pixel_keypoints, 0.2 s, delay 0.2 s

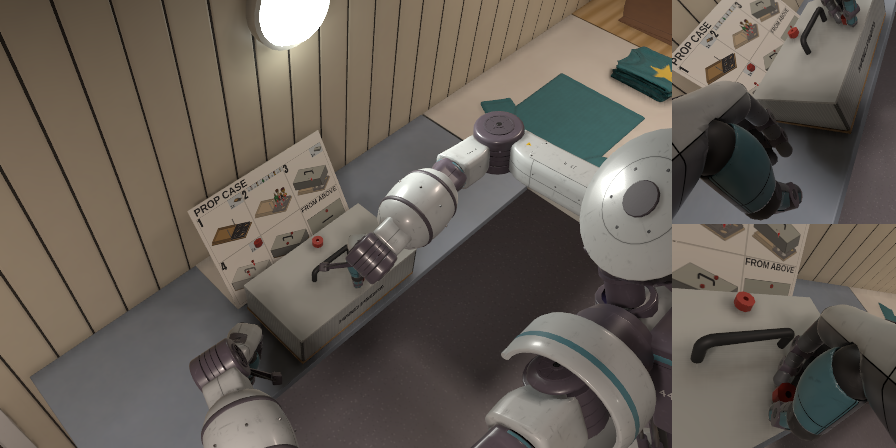R 53 125 1578, -1 64 76, 3 -76 64, 20, tips 21 37 153, 30 77 154, 6 78 154. L -182 306 1381, -1 63 78, -3 77 -63, 34, tips 21 -31 154, 30 -85 155, 6 -86 155. Base. Camera 2230, 0 -64 -77

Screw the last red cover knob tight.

R522529500523586499518563501t500498500i499501500m500502500 L409669500414726502416696499t500500500m500501500 B500500500
